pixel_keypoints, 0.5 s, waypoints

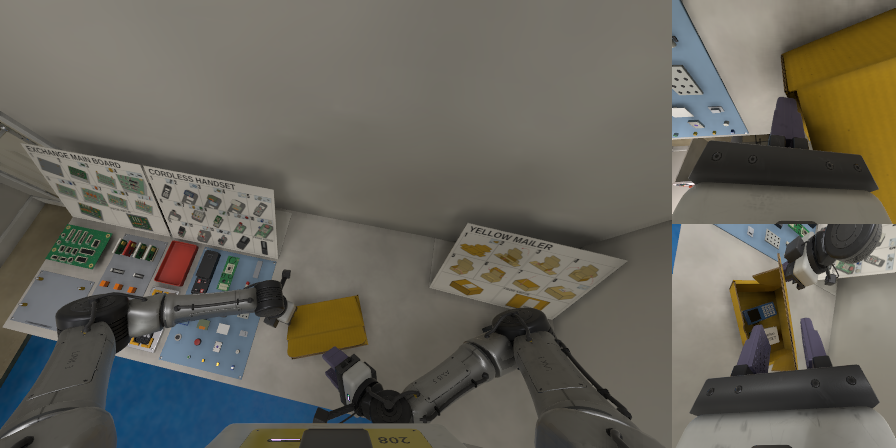R -6 323 579, -61 -17 77, -13 -94 -31, 40. L -164 284 780, 4 55 84, 93 28 -23, 0. Base. Head 0 69. Camera 920, 0 -36 -93

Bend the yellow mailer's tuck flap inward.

R525743532492705524489680530 L438619506452637504443632506 B500500500 E501500
